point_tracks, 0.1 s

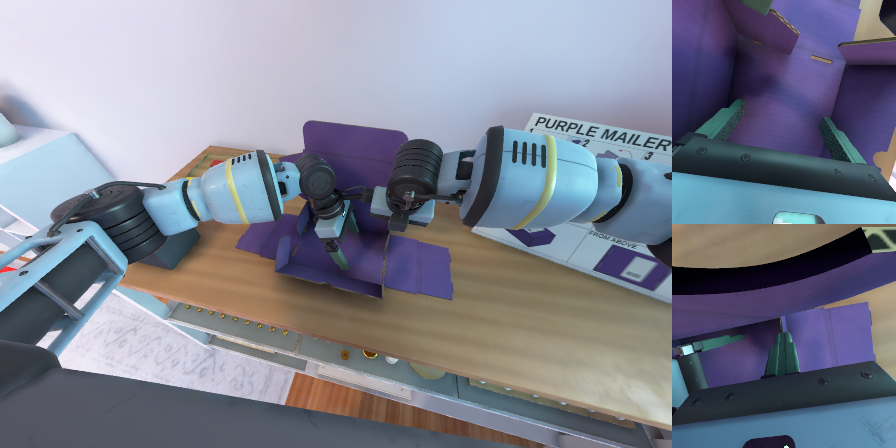R 134 3 523, 8 38 92, 97 19 -16, 0. L 32 54 553, 35 70 63, -25 72 -65, 105. Base. Head 8 48. Camera 472, 0 -67 -74
0: (402.3, 199.9, 0.412)
1: (387.9, 223.7, 0.524)
2: (396.5, 225.3, 0.521)
10: (330.3, 209.2, 0.478)
11: (342.2, 266.0, 0.513)
12: (353.1, 226.5, 0.594)
base: (0.000, 0.000, 0.000)
head: (0.132, 0.839)

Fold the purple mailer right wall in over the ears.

0: (400.9, 203.7, 0.423)
1: (387.3, 226.4, 0.535)
2: (395.8, 228.0, 0.531)
10: (324.5, 195.9, 0.439)
11: (334.9, 258.1, 0.477)
12: (347.1, 217.3, 0.558)
